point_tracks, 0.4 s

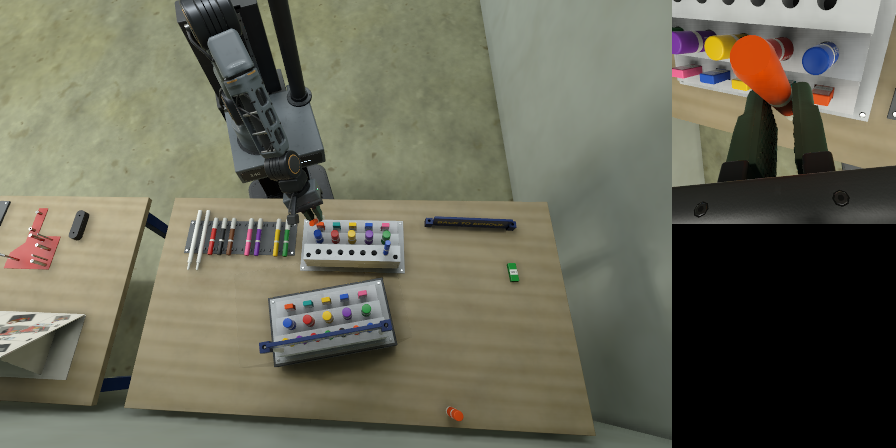R -59 -24 975, 39 65 66, -92 32 23, 15. Base. Camera 1934, -6 -37 -92
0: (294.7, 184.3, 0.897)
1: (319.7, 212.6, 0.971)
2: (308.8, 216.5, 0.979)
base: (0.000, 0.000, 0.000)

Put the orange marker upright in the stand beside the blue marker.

0: (323.3, 180.2, 0.883)
1: (343.3, 217.3, 0.934)
2: (336.3, 219.8, 0.937)
